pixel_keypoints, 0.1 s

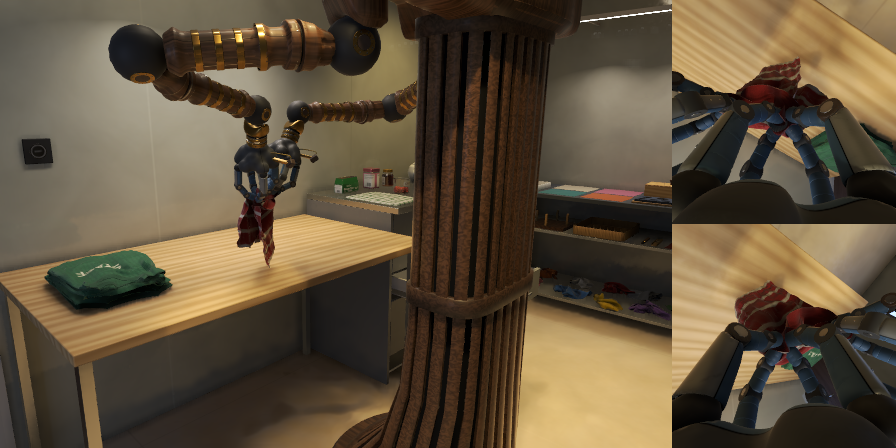R -216 -110 1574, -32 94 -11, -82 -33 -47, 9, tips 0 -15 174, 14 -2 173, 0 13 172, -13 -2 172. L -246 -88 1479, -9 80 59, 44 56 -70, 9, tips 0 16 175, 13 2 172, -1 -12 172, -12 2 172. Base. Camera 1319, 0 -98 -22

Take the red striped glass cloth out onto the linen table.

R446398506436450505432447507t500520486i470501477m500471479r530502478 L427406504424458506421453501t500478485i470498478m500528478r529499478 B500500500
